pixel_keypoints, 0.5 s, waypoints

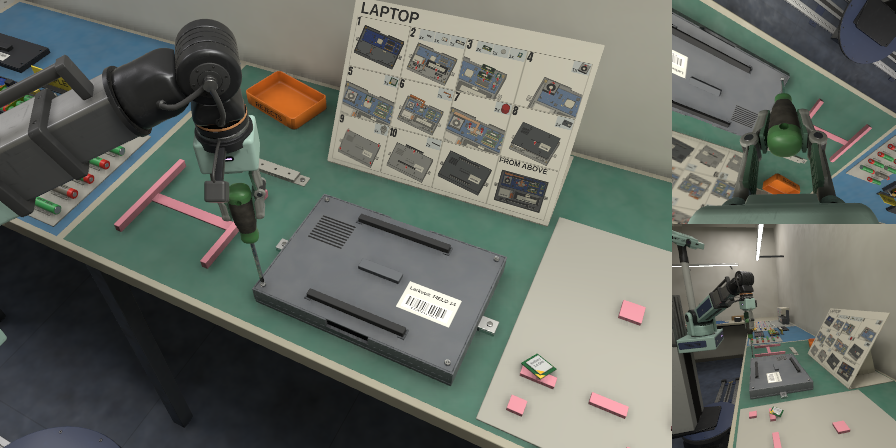R -126 -24 860, 6 67 74, -100 7 2, 31. Base. Camera 820, -6 -67 -74

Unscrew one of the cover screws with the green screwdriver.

R394370501412488485408456516 B500499500
